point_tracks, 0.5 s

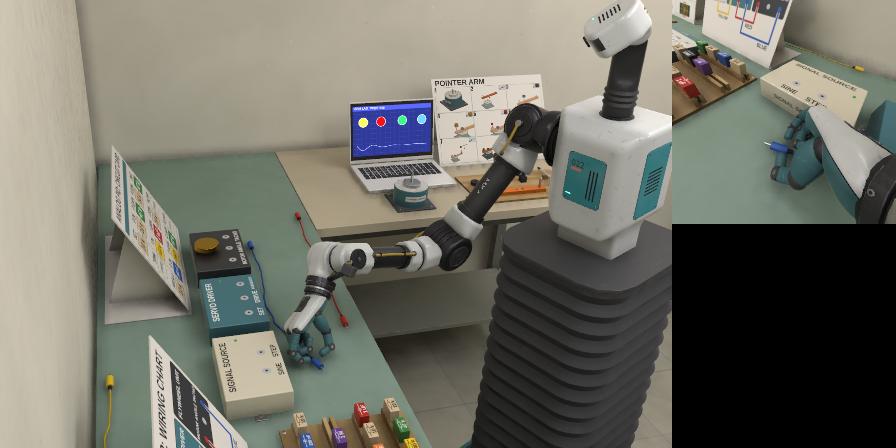R -42 287 1541, 27 96 5, -81 25 -53, 13, tips 18 27 106, 18 66 107, 6 44 74, -10 40 66, -21 39 60. Base. Camera 977, 4 -89 -46
0: (299.3, 305.6, 1.535)
1: (321.2, 357.9, 1.549)
2: (308.2, 363.3, 1.532)
3: (0.018, 0.027, 0.106)
4: (0.018, 0.066, 0.107)
5: (0.006, 0.044, 0.074)
6: (-0.010, 0.040, 0.066)
7: (-0.021, 0.039, 0.060)
base: (0.000, 0.000, 0.000)

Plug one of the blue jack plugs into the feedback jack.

0: (299.3, 310.7, 1.541)
1: (321.0, 362.8, 1.555)
2: (308.0, 368.4, 1.537)
3: (0.018, 0.028, 0.106)
4: (0.017, 0.066, 0.107)
6: (-0.010, 0.041, 0.066)
base: (0.000, 0.000, 0.001)
